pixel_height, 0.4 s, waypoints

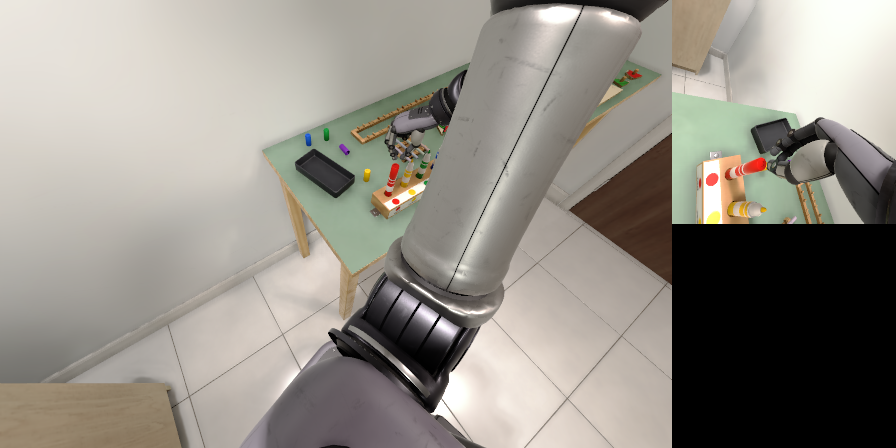R 138 400 425, -3 100 1, -95 -3 32, 4, tips 13 30 104, 20 46 105, 5 47 105, -8 34 55. Base. Head -48 58. Camera 580, 0 85 52, 100 0 0

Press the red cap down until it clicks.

R398154179501502502499t500501500i500501500m500500500r500500501 B500500500 E500500
